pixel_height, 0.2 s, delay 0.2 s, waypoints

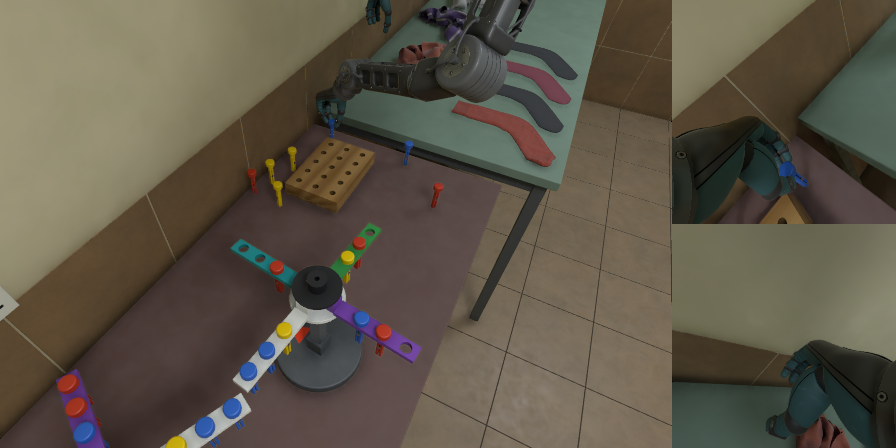R 143 549 1360, 0 100 0, -54 0 84, 60, tips 15 9 124, 21 84 125, 4 84 125, -12 85 122. L 1 717 1075, 0 100 0, 69 0 -72, 19, tips 15 -31 124, 24 -64 125, 6 -64 125, -10 -40 61. Base. Camera 797, 1 74 67, 100 -2 0

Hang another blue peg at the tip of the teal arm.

R378024248t501500500i500500500m500501499r500500500 L331118086501500501486t501494499i500504499m500504499r500499496 B500501500
